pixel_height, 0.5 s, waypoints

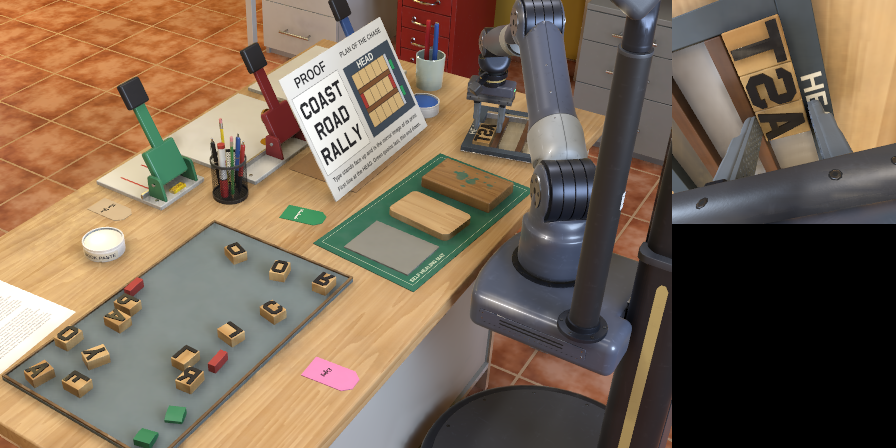R 379 1157 2096, 0 100 0, -94 0 34, 46. Base. Camera 1189, 0 57 82, 100 0 0

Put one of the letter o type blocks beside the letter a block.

R486116059500502500500 B500500500
